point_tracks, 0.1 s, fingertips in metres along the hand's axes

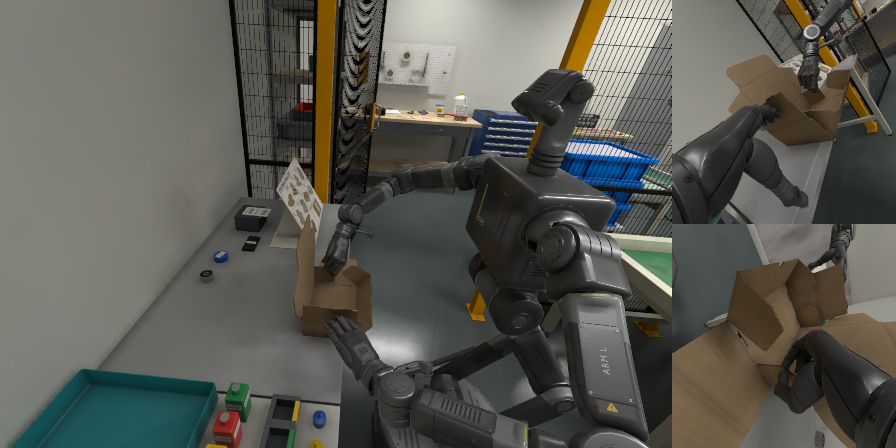R -27 172 1056, -52 76 39, 9 50 -86, 0, tips 18 36 106, 19 50 108, 7 45 63, -10 43 56, -22 42 51. L 29 314 760, -31 43 85, 35 88 -32, 96, tips 15 22 118, 21 -117 118, 4 -117 119, -12 -118 115, -28 -113 96. Base. Camera 1523, 5 -87 -49
0: (345.4, 247.0, 1.009)
1: (327.2, 270.2, 1.064)
2: (327.6, 273.8, 1.047)
3 thumb: (0.018, 0.036, 0.106)
4 index: (0.019, 0.050, 0.108)
5 middle: (0.007, 0.045, 0.063)
6 ring: (-0.010, 0.043, 0.056)
7 little: (-0.022, 0.042, 0.051)
10: (365.4, 342.3, 0.659)
11: (355.1, 370.6, 0.742)
12: (338.5, 324.2, 0.779)
13 thumb: (0.015, 0.022, 0.118)
14 index: (0.021, -0.117, 0.118)
15 middle: (0.004, -0.117, 0.119)
16 ring: (-0.012, -0.118, 0.115)
17 little: (-0.028, -0.113, 0.096)
base: (0.000, 0.000, 0.000)

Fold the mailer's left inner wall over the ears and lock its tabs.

0: (345.5, 247.8, 1.011)
1: (327.5, 271.0, 1.066)
2: (327.9, 274.7, 1.049)
3 thumb: (0.018, 0.050, 0.098)
4 index: (0.023, 0.036, 0.097)
5 middle: (0.007, 0.044, 0.063)
7 little: (-0.021, 0.041, 0.051)
10: (372.0, 330.2, 0.681)
11: (360.6, 360.4, 0.761)
12: (339.6, 317.7, 0.793)
13 thumb: (0.015, 0.023, 0.118)
14 index: (0.021, -0.122, 0.112)
15 middle: (0.004, -0.118, 0.119)
17 little: (-0.028, -0.114, 0.095)
